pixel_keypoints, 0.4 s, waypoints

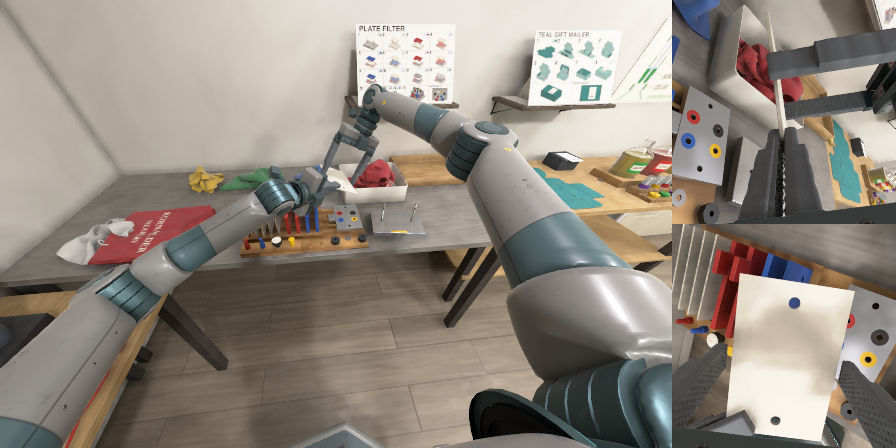R 9 -164 780, -43 75 50, 85 15 51, 110. L -3 -120 718, 52 -24 82, 44 -75 -50, 3. Base. Head -18 41. Camera 612, 0 -75 -66

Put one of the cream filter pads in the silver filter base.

R518381500488422507515434493 L475450501499440504497445497 B500500500
